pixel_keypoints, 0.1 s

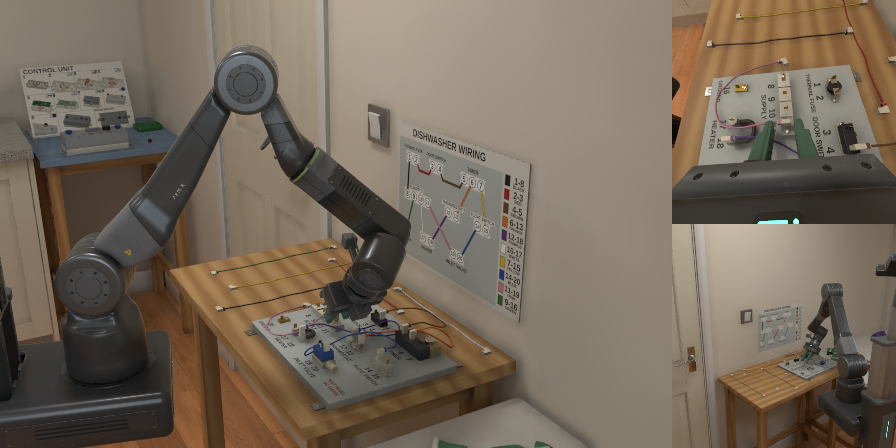R 3 175 1502, -31 49 82, 89 -16 43, 26. Base. Camera 723, -1 -94 -34

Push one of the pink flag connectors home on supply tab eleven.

R521593500489638499512628501 B500500500
